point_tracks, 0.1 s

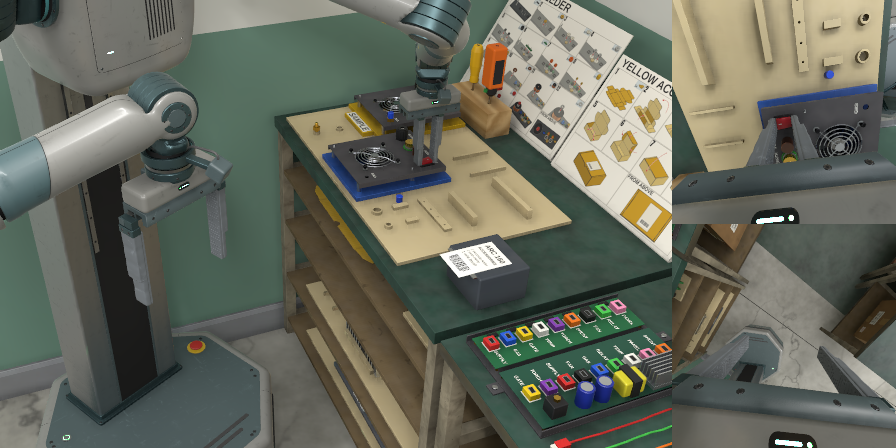R -217 66 1184, -1 82 57, -64 43 -63, 128. L 206 -153 1924, -1 82 57, -93 21 -31, 28. Base. Camera 1027, 1 -82 -57
0: (172.9, 198.7, 1.116)
1: (219.7, 246.1, 1.231)
2: (140.3, 295.1, 1.138)
10: (428.3, 109.6, 1.855)
11: (415.4, 158.3, 1.916)
12: (433.9, 154.6, 1.931)
base: (0.000, 0.000, 0.000)

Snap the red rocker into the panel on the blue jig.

0: (174.7, 197.8, 1.116)
1: (221.1, 245.6, 1.232)
2: (141.8, 294.2, 1.138)
10: (427.8, 113.7, 1.861)
11: (414.8, 162.2, 1.921)
12: (433.3, 158.5, 1.936)
